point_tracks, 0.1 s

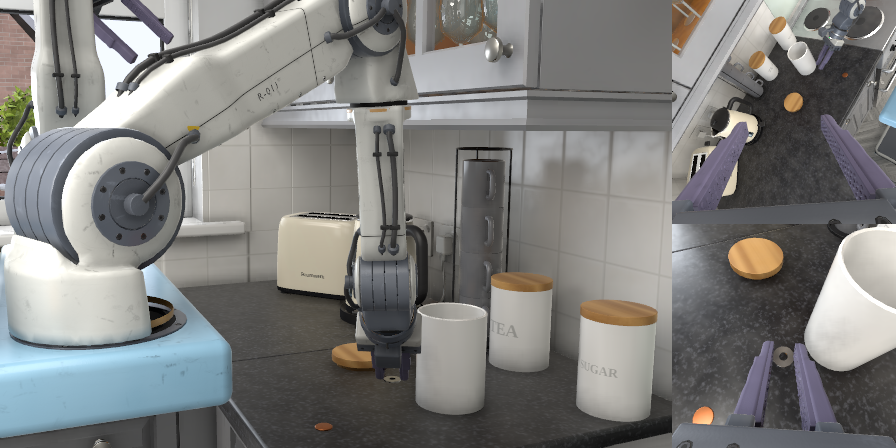R 79 206 1004, 9 58 81, 99 2 -13, 22. L -292 -278 1111, 73 68 5, -43 51 -75, 80. Camera 1310, 1 -99 -14
0: (388.2, 330.4, 0.907)
1: (376.2, 369.3, 1.007)
2: (406.1, 370.7, 1.002)
10: (88.7, -10.6, 1.105)
11: (125.8, 54.6, 1.074)
12: (166.0, 33.4, 1.149)

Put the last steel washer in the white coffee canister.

0: (388.8, 281.6, 0.898)
1: (378.2, 328.1, 0.996)
2: (406.5, 329.4, 0.990)
10: (88.4, -10.8, 1.104)
11: (125.6, 54.4, 1.074)
12: (165.7, 33.3, 1.148)
